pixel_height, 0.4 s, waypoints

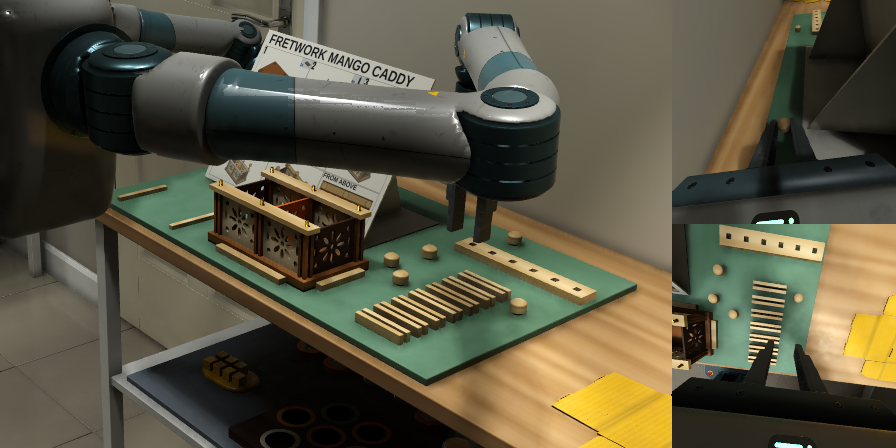R 209 582 1418, 0 100 0, 67 0 -74, 38. L -5 690 2080, 63 65 -43, -56 0 -83, 23. Camera 747, 2 38 92, 100 -5 0

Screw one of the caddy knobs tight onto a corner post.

R467226165 L239106125501522502477
